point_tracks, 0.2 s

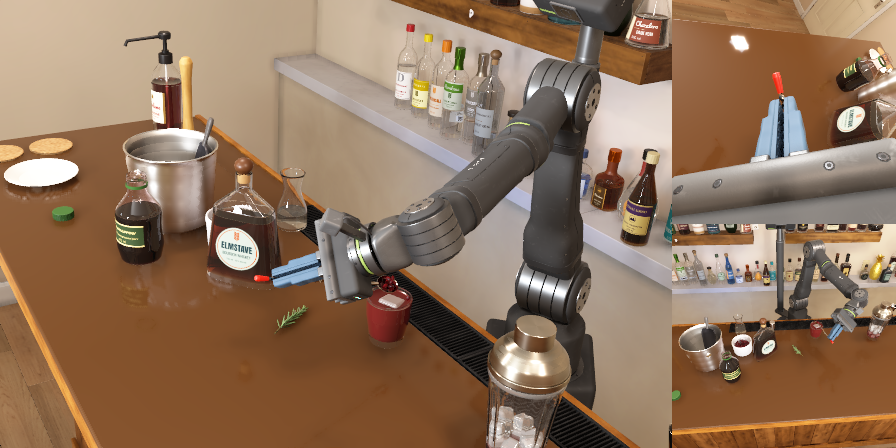R -73 73 1135, -86 28 42, -16 -94 31, 4. Camera 747, 4 -90 -44
0: (358.5, 252.7, 1.084)
1: (283.5, 284.3, 1.131)
2: (281.1, 267.9, 1.138)

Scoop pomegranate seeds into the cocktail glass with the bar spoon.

0: (357.3, 265.5, 1.081)
1: (280.3, 276.3, 1.137)
2: (280.9, 262.0, 1.141)
